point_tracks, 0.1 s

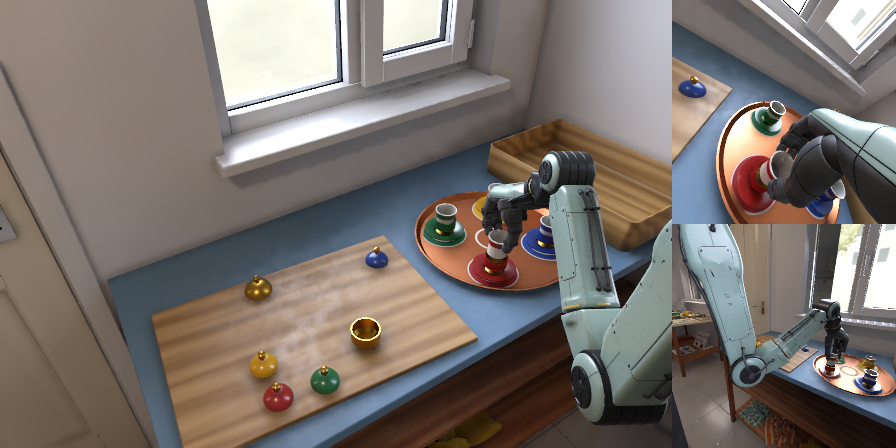R 354 27 1065, 4 80 60, -19 -59 79, 42, tips 20 25 149, 31 86 150, 8 86 150, -14 51 68. Base. Camera 1543, -4 -80 -60
0: (509.3, 188.9, 0.992)
1: (506.3, 244.6, 1.041)
2: (493.3, 227.1, 1.089)
3: (0.020, 0.025, 0.149)
4: (0.031, 0.086, 0.150)
5: (0.008, 0.086, 0.150)
6: (-0.014, 0.051, 0.068)
base: (0.000, 0.000, 0.000)

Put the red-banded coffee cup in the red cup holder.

0: (507.7, 194.2, 1.001)
1: (503.3, 247.1, 1.055)
2: (493.4, 233.7, 1.092)
3: (0.021, 0.033, 0.148)
4: (0.030, 0.082, 0.150)
5: (0.008, 0.081, 0.149)
6: (-0.013, 0.051, 0.068)
